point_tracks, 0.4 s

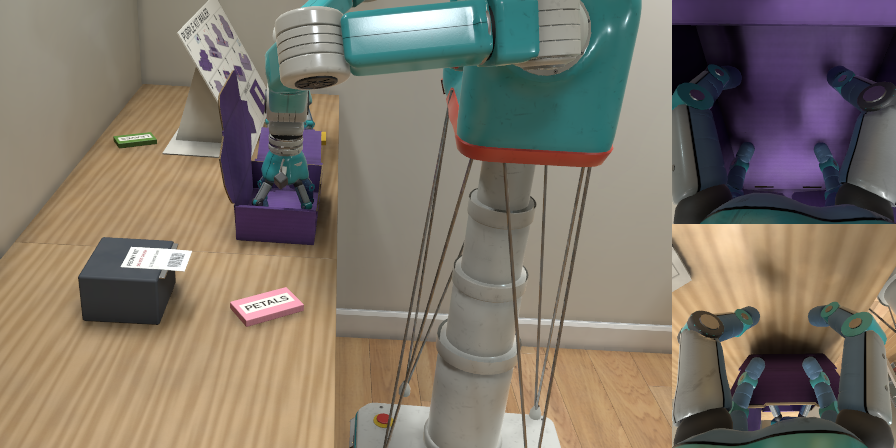R -96 -173 1613, -5 99 12, 69 12 -71, 59, tips 0 -37 123, 36 0 123, 0 36 123, -37 0 123. L -95 -16 1403, -6 89 45, -72 27 -63, 95, tips 0 55 123, 54 0 123, 0 -53 123, -54 0 123. Base. Camera 1433, 6 -89 -45
0: (291.5, 81.9, 1.599)
1: (276.8, 139.2, 1.641)
2: (301.4, 140.9, 1.585)
3: (0.000, -0.037, 0.123)
4: (0.036, 0.000, 0.123)
5: (0.000, 0.036, 0.123)
6: (-0.037, 0.000, 0.123)
10: (284.5, 152.5, 1.349)
11: (258.0, 222.8, 1.367)
12: (306.3, 205.9, 1.439)
13: (0.000, 0.055, 0.123)
14: (0.054, 0.000, 0.123)
15: (0.000, -0.053, 0.123)
16: (-0.054, 0.000, 0.123)
base: (0.000, 0.000, 0.000)

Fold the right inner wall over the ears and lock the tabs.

0: (289.2, 73.8, 1.539)
1: (274.0, 133.5, 1.582)
2: (299.5, 135.1, 1.525)
4: (0.037, 0.000, 0.123)
10: (285.7, 158.1, 1.351)
11: (257.9, 227.6, 1.370)
12: (306.2, 210.5, 1.443)
13: (0.000, 0.054, 0.123)
14: (0.046, 0.000, 0.125)
15: (0.000, -0.054, 0.123)
